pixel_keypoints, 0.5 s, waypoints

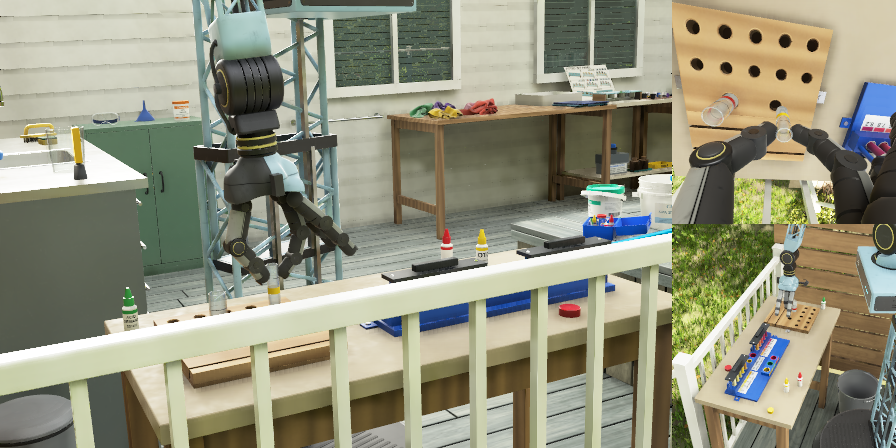R -97 65 1206, 10 96 24, 87 -21 45, 13, tips 0 -20 176, 30 120 160, 0 17 178, -30 120 161. Camera 432, -5 -98 -21

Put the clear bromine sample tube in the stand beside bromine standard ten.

R514391521516506522525501521t500509497i500485510m500486495r500485510
